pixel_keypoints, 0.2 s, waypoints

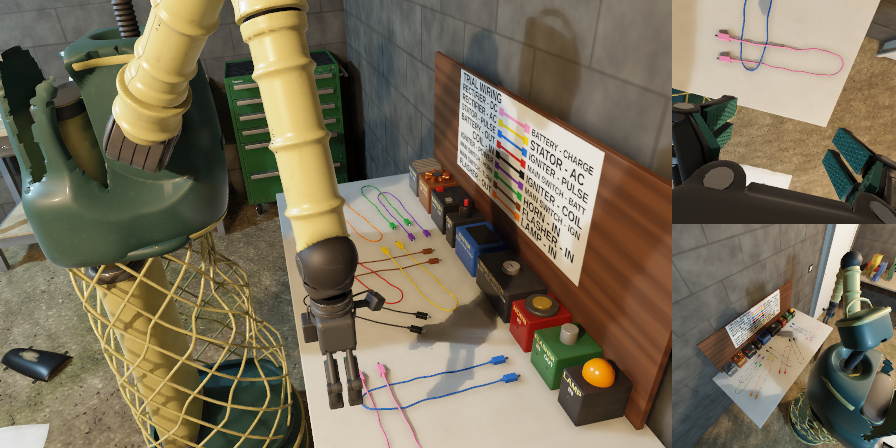R 7 247 817, 9 85 51, 14 50 -85, 112. Base. Camera 850, -9 -86 -51

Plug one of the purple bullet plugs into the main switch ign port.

R498654514499692512511783514
